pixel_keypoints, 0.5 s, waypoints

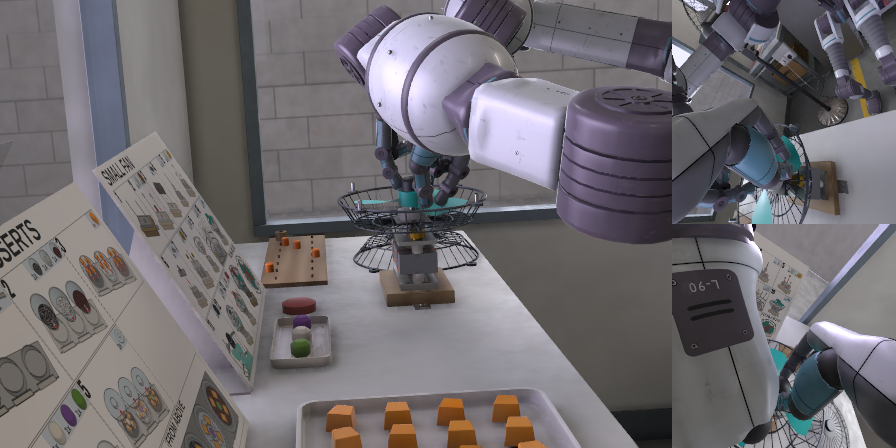R 113 -72 1352, 5 98 20, -96 0 27, 10, tips 15 37 152, 24 79 155, 9 56 79. L 141 -42 1288, -9 86 50, -85 20 -49, 0, tips 21 -44 153, 25 -69 154, 8 -54 93. Base. Camera 386, -5 -98 -20

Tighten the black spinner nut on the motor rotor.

R571307500581427501568427499t508511498i501490498m500500500 L610344502591462501604457503t500500500i498489502m500500500 B500500500
